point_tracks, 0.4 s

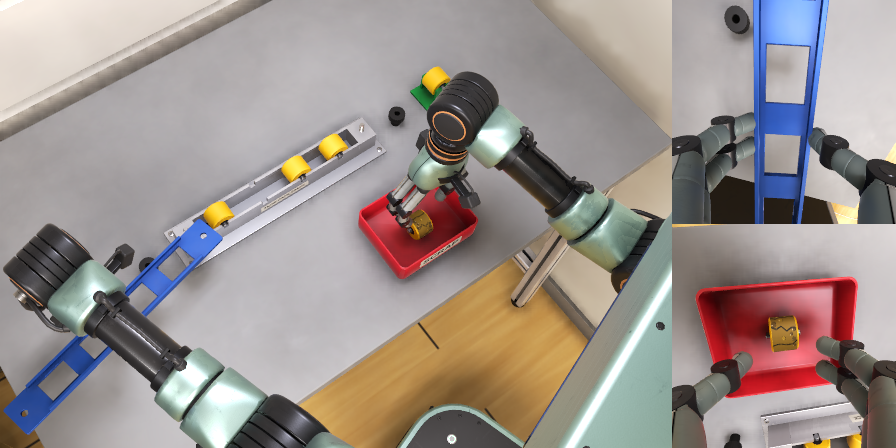R 131 -30 1181, -12 48 87, -83 43 -36, 54, tips 0 -36 145, 12 35 146, -12 36 146. L -302 137 1047, 0 39 92, 77 59 -25, 41, tips 0 28 144, 12 -30 146, -12 -30 146. Base. Camera 1127, 3 -43 -90
0: (440.3, 158.5, 1.077)
1: (440.8, 192.4, 1.194)
2: (402.0, 213.4, 1.168)
3: (0.000, -0.036, 0.145)
4: (0.012, 0.035, 0.146)
5: (-0.012, 0.036, 0.146)
10: (81.8, 298.2, 0.936)
11: (124.9, 339.4, 1.039)
12: (93.2, 311.1, 1.054)
13: (0.000, 0.028, 0.144)
14: (0.012, -0.030, 0.146)
15: (-0.012, -0.030, 0.146)
base: (0.000, 0.000, 0.000)

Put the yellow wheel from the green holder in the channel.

0: (446.8, 100.8, 1.095)
1: (453.6, 147.0, 1.206)
2: (405.5, 149.8, 1.195)
3: (0.000, -0.037, 0.145)
4: (0.012, 0.036, 0.146)
10: (82.0, 297.3, 0.936)
11: (121.0, 335.2, 1.041)
12: (97.1, 313.8, 1.052)
13: (0.000, -0.011, 0.125)
14: (0.012, 0.005, 0.132)
15: (-0.012, 0.006, 0.132)
